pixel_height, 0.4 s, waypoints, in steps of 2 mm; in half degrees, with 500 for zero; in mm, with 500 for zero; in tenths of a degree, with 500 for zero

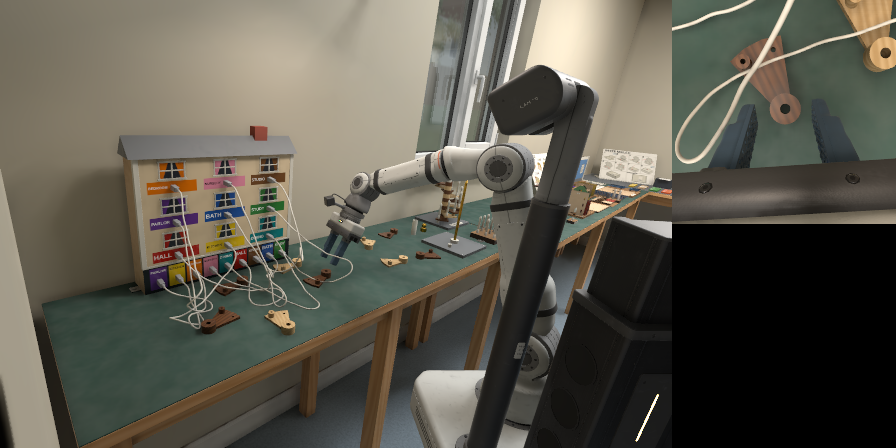R 19 425 953, -38 90 -22, -53 -1 85, 43. Base. Camera 1246, 3 32 95, 100 -9 0

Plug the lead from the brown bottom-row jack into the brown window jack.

R329250420500500500500
